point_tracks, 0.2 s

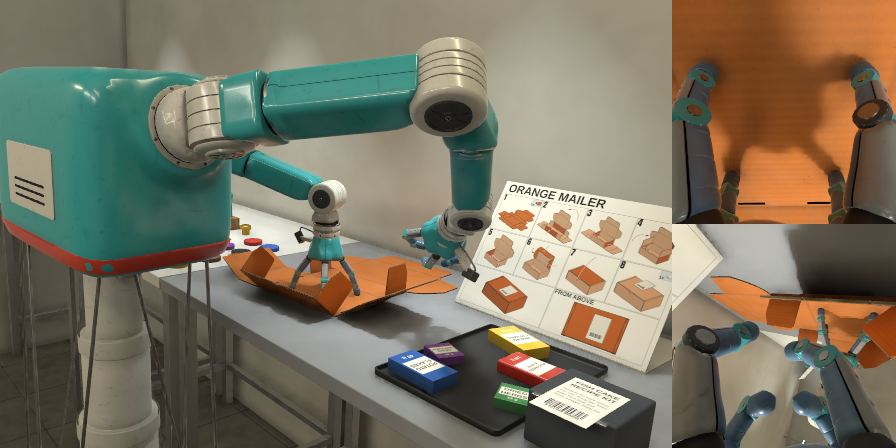R 180 61 1175, -20 43 88, -92 -40 -2, 42, tips 0 -36 123, 10 0 124, 0 19 91, -19 0 91. L -26 149 1352, -4 98 22, 0 -22 98, 126, tips 0 73 123, 73 0 123, 0 -73 123, -73 0 123. Base. Camera 448, 4 -98 -21
0: (449.6, 228.3, 1.069)
1: (441.7, 260.3, 1.175)
2: (412.5, 247.7, 1.174)
3: (0.000, -0.036, 0.123)
4: (0.010, 0.000, 0.124)
5: (0.000, 0.019, 0.091)
6: (-0.019, 0.000, 0.091)
10: (325.2, 237.5, 1.326)
11: (323.9, 279.2, 1.424)
12: (322.8, 300.4, 1.281)
13: (0.000, 0.073, 0.123)
14: (0.073, 0.000, 0.123)
15: (0.000, -0.073, 0.123)
16: (-0.073, 0.000, 0.123)
base: (0.000, 0.000, 0.000)

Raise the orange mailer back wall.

0: (454.2, 224.8, 1.085)
1: (444.3, 255.8, 1.192)
2: (414.8, 247.0, 1.185)
4: (0.009, 0.000, 0.123)
5: (0.000, 0.020, 0.091)
10: (324.4, 242.1, 1.328)
11: (322.9, 283.7, 1.421)
12: (321.9, 304.4, 1.289)
13: (0.000, 0.071, 0.123)
14: (0.068, 0.000, 0.125)
15: (0.000, -0.068, 0.124)
16: (-0.070, 0.000, 0.125)
